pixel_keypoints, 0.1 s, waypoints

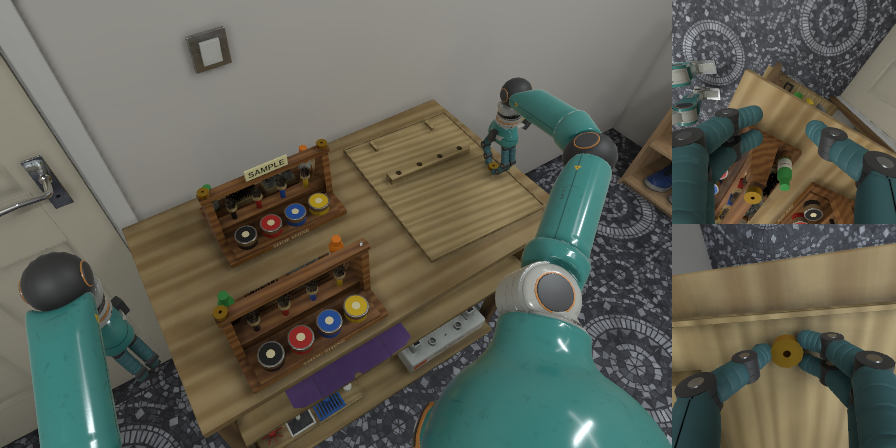R 446 -170 1266, 4 63 77, 45 68 -58, 21, tips 0 -19 146, 12 19 146, -12 20 146. L -326 214 712, 1 62 78, -86 -40 33, 36, tips 0 27 145, 12 -26 147, -12 -26 147. Base. Camera 924, -1 -61 -79

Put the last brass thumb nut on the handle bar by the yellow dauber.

R666357497653404494658412502t500514495i500491497m500491497 L311607560318666533355652572t500500501i500499500m500499500 B500501500
